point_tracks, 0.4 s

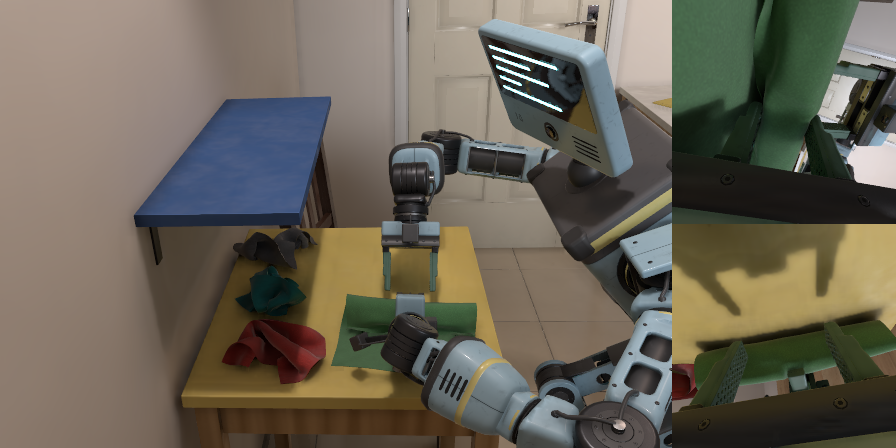R 143 117 1266, -3 99 -16, 99 1 -12, 75. L 135 167 1195, 12 -6 99, 1 -100 -7, 41. Base. Camera 715, -5 -90 -44
0: (409.6, 222.5, 1.285)
1: (384.4, 283.4, 1.271)
2: (433.8, 284.3, 1.260)
10: (408.8, 329.6, 1.077)
11: (409.4, 298.1, 1.193)
12: (408.9, 331.3, 1.197)
base: (0.000, 0.000, 0.000)

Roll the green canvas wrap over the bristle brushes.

0: (410.1, 236.2, 1.256)
1: (384.1, 298.6, 1.243)
2: (434.8, 299.8, 1.232)
10: (408.9, 329.6, 1.076)
11: (409.5, 298.6, 1.193)
12: (409.0, 330.8, 1.197)
